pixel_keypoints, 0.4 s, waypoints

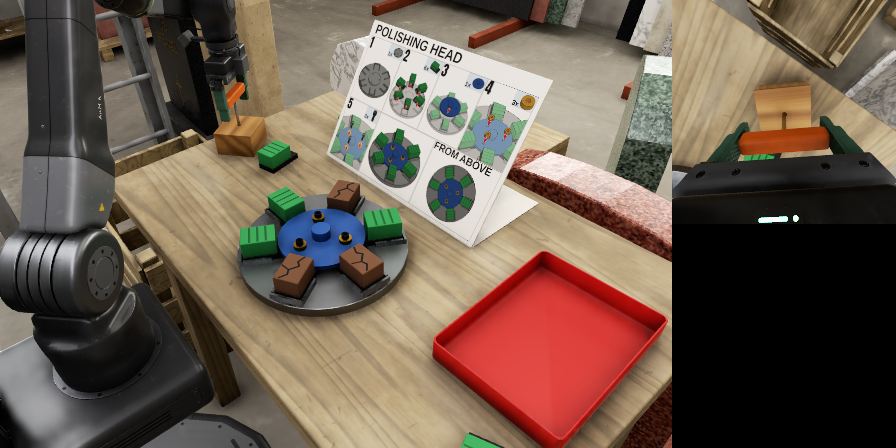R -227 -267 1170, 6 77 64, 25 -63 74, 95. Base. Camera 631, -6 -77 -64

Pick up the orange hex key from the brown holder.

R386227487387323491405292485
